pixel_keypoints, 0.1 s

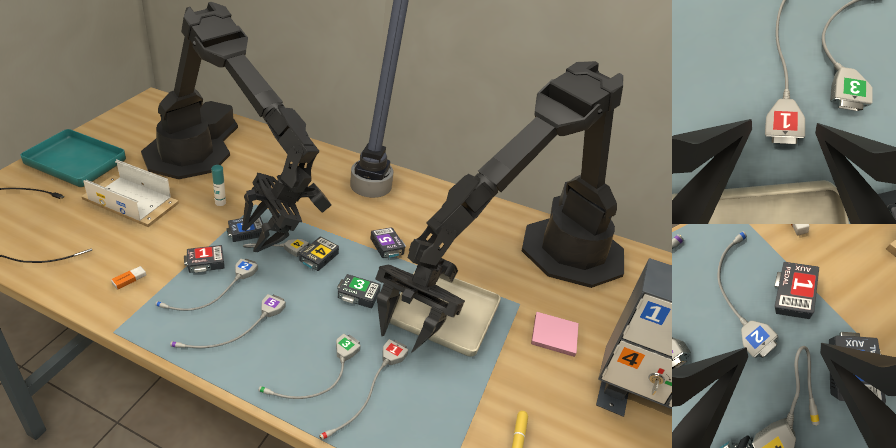R -163 25 1194, -51 77 38, -42 -61 67, 66. L 111 194 1037, -32 93 21, -81 -38 44, 58. Camera 828, 4 -78 -62

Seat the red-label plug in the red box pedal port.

R446445500425538500410498500 L584582507541661506580693507
